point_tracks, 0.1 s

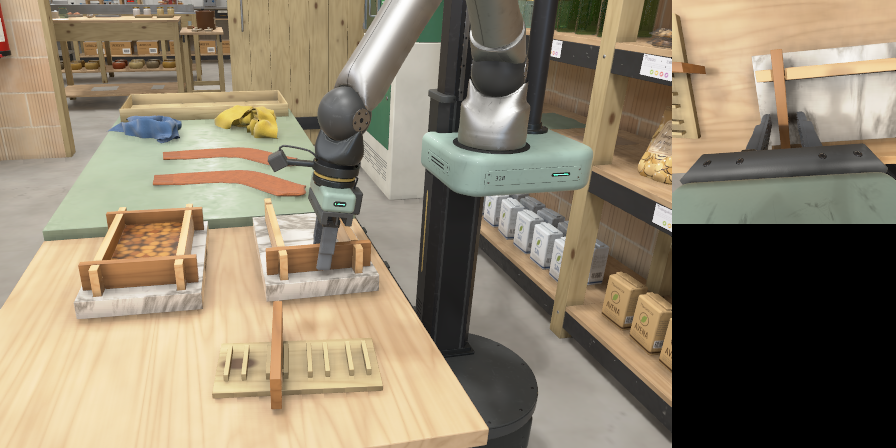R -23 49 889, -16 92 35, -21 -38 90, 36. Camera 443, 1 -92 -39
0: (332.3, 181.8, 0.847)
1: (323.9, 262.4, 0.863)
2: (317.2, 247.1, 0.914)

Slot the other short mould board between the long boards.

0: (332.8, 173.3, 0.841)
1: (324.2, 254.6, 0.857)
2: (317.5, 239.6, 0.908)
